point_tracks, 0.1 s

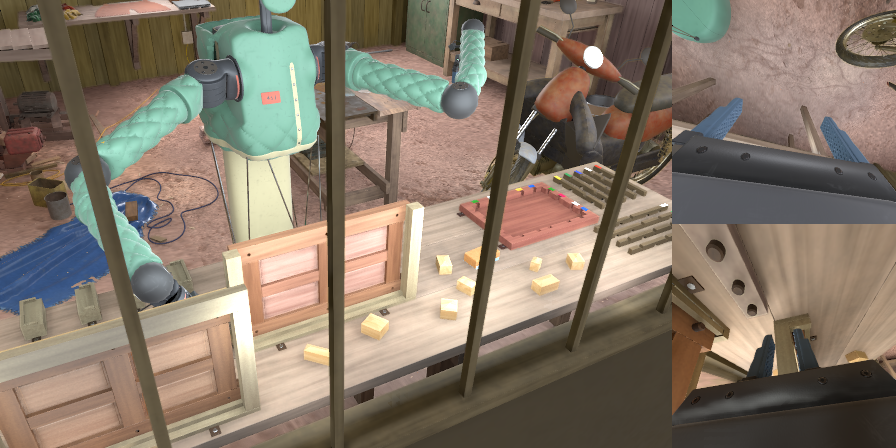R -304 256 1365, 44 62 65, -43 -48 76, 28. L 520 -559 2286, 0 84 54, 86 -28 43, 110. Base. Camera 1038, 0 -84 -54
0: (176.7, 303.5, 1.287)
1: (210.4, 336.5, 1.347)
2: (205.1, 324.0, 1.383)
10: (468.8, 53.1, 2.221)
11: (477.4, 80.4, 2.314)
12: (452.6, 86.0, 2.258)
base: (0.000, 0.000, 0.000)

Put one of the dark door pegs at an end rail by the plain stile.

0: (174.2, 319.0, 1.268)
1: (209.3, 351.5, 1.327)
2: (204.1, 338.3, 1.364)
10: (468.8, 53.1, 2.221)
11: (477.4, 80.5, 2.314)
12: (452.6, 86.0, 2.258)
